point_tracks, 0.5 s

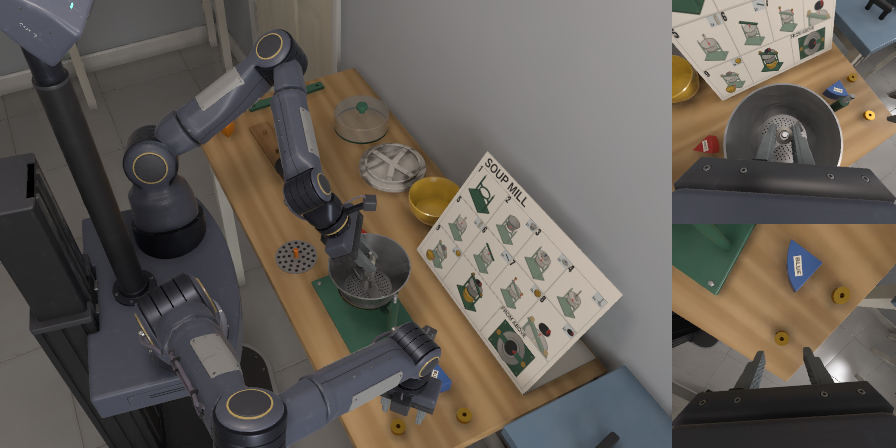R 124 346 1199, 1 65 76, 93 28 -25, 54. L 69 76 1311, 55 60 58, -14 75 -64, 20. Base. Camera 1225, 0 -65 -76
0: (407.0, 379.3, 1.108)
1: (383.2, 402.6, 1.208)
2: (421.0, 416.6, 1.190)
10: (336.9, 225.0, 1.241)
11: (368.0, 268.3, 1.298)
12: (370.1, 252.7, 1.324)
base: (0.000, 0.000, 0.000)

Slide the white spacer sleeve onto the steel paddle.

0: (407.0, 379.4, 1.108)
1: (383.2, 402.8, 1.208)
2: (421.0, 416.7, 1.190)
10: (336.6, 230.2, 1.253)
11: (366.6, 279.8, 1.299)
12: (370.4, 251.0, 1.347)
